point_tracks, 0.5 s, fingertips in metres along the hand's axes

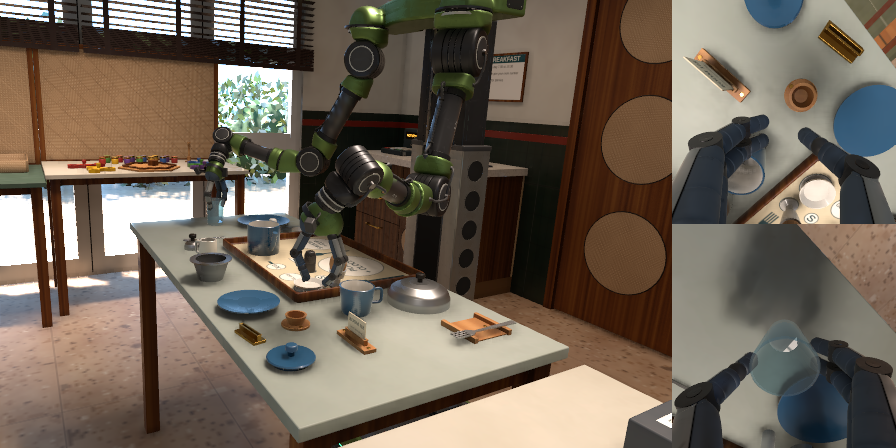R -434 -73 1877, -5 97 23, 25 -21 95, 56, tips 0 -37 146, 12 37 147, -12 36 147. L -39 107 1072, -8 99 13, -93 -12 34, 31, tips 0 24 145, 12 -25 146, -12 -24 146. Base. Camera 448, 5 -97 -23
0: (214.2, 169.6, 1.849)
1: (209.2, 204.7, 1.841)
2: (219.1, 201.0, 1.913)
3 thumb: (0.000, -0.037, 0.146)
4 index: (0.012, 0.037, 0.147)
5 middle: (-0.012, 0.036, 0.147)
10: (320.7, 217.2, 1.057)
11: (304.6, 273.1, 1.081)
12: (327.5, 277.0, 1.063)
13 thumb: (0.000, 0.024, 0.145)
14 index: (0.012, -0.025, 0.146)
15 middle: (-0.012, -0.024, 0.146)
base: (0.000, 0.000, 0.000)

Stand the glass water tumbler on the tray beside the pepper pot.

0: (214.2, 169.6, 1.849)
1: (210.3, 204.3, 1.848)
2: (218.1, 201.4, 1.905)
3 thumb: (0.000, -0.028, 0.145)
4 index: (0.012, 0.030, 0.146)
5 middle: (-0.012, 0.029, 0.146)
10: (304.6, 238.0, 0.945)
11: (284.5, 301.3, 0.957)
12: (312.5, 305.6, 0.943)
13 thumb: (0.000, 0.026, 0.146)
14 index: (0.012, -0.025, 0.147)
15 middle: (-0.012, -0.026, 0.147)
